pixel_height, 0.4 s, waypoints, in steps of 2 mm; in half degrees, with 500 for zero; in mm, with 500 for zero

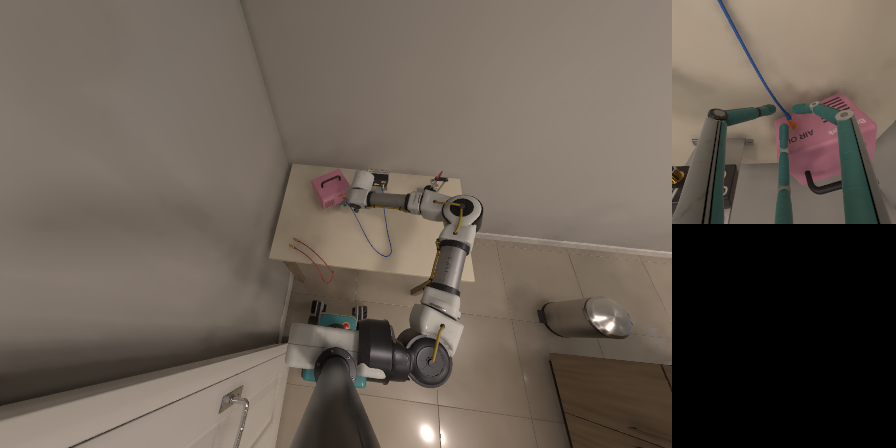R 64 993 591, -12 96 26, -86 -23 45, 29, tips 0 -21 199, 18 11 200, -18 10 200. Camera 1075, 0 90 43, 100 0 0

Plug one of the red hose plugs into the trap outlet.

R328214062537478502499t500500500i500500500m500500500
